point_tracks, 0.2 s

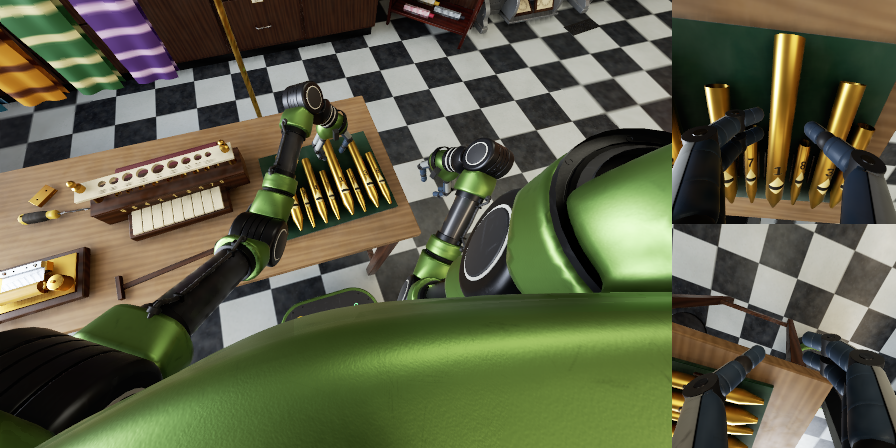R 291 -120 780, 6 30 95, 66 70 -27, 39, tips 0 -29 145, 12 28 146, -12 27 146. L -11 -233 827, 0 37 93, 95 -30 12, 43, tips 0 31 145, 12 -30 147, -12 -29 146. Base. Head -16 68. Camera 751, 0 -37 -93
0: (444.3, 162.7, 0.666)
1: (423.4, 177.0, 0.788)
2: (438.2, 189.9, 0.772)
3: (0.000, -0.029, 0.145)
4: (0.012, 0.028, 0.146)
5: (-0.012, 0.027, 0.146)
10: (330.9, 123.5, 0.716)
11: (340.7, 148.1, 0.831)
12: (322.2, 153.2, 0.823)
13: (0.000, 0.031, 0.145)
14: (0.012, -0.030, 0.147)
15: (-0.012, -0.029, 0.146)
base: (0.000, 0.000, 0.000)
head: (-0.280, 1.190)

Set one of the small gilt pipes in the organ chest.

0: (444.3, 162.7, 0.666)
1: (423.4, 177.0, 0.788)
2: (438.2, 189.9, 0.773)
4: (0.012, 0.027, 0.146)
10: (330.1, 124.7, 0.719)
11: (340.0, 149.2, 0.834)
12: (321.4, 154.2, 0.827)
14: (0.012, -0.029, 0.147)
